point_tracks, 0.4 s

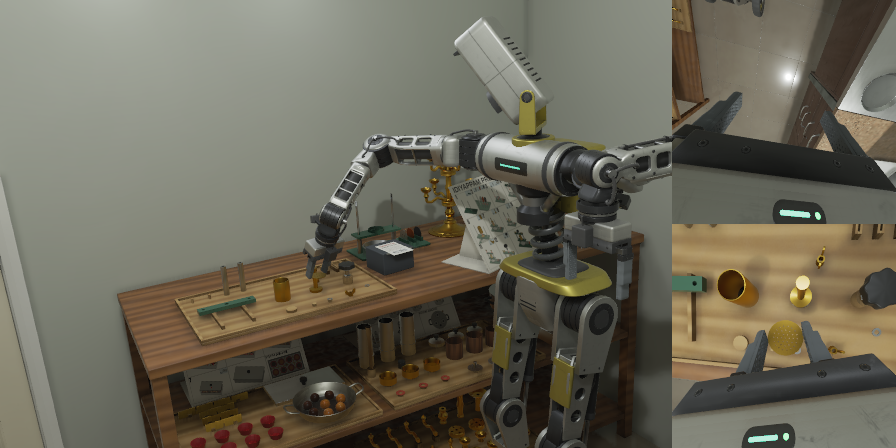R -56 140 1952, -22 78 59, 76 -24 60, 48. L 470 105 1197, 9 96 28, 43 22 -88, 110. Base. Camera 774, -9 -96 -28
0: (324.7, 239.4, 1.882)
1: (307.0, 273.6, 1.932)
2: (324.8, 267.2, 1.973)
10: (596.1, 217.5, 1.163)
11: (623.7, 292.1, 1.139)
12: (568.1, 270.9, 1.254)
base: (0.000, 0.000, 0.000)

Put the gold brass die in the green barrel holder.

0: (346.4, 223.9, 1.954)
1: (330.2, 256.8, 2.007)
2: (344.6, 251.8, 2.042)
10: (596.1, 217.2, 1.163)
11: (623.7, 291.8, 1.140)
12: (568.1, 270.7, 1.254)
